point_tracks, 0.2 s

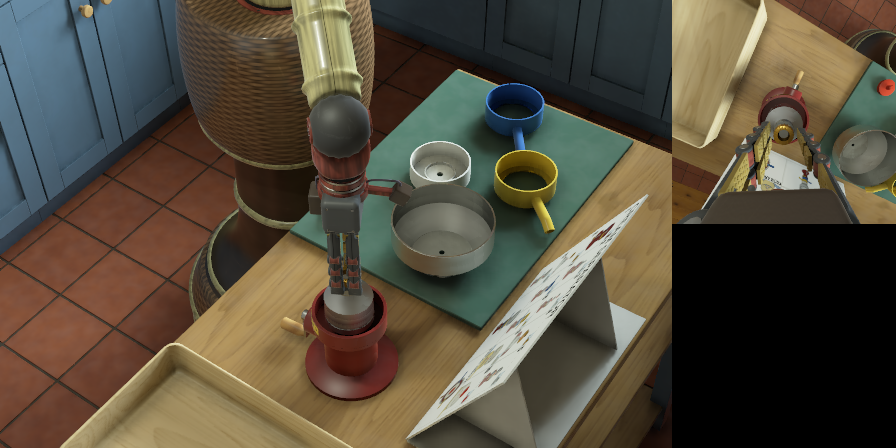R 18 67 1645, 5 70 71, 11 -71 69, 42. Camera 1444, -4 -70 -71
0: (343.7, 211.2, 1.560)
1: (344.9, 284.6, 1.624)
2: (349.3, 253.3, 1.667)

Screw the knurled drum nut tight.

0: (343.4, 211.3, 1.559)
1: (354.1, 283.4, 1.625)
2: (339.4, 254.3, 1.666)
